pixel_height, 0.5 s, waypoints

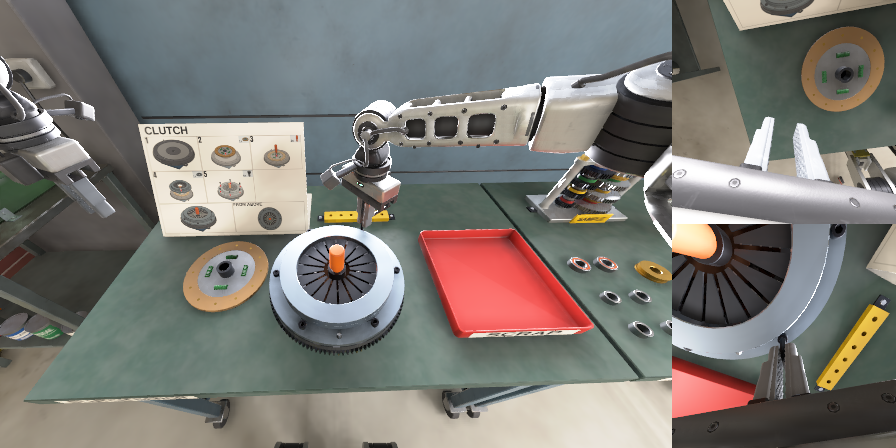R 64 351 364, 0 100 0, -64 0 77, 5. L -419 257 298, 0 100 0, 94 0 -34, 24. Base. Head 0 45. Camera 489, 0 71 71, 100 0 0

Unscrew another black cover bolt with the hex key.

R360218139500366500495 L096206233500499500500 B500500500
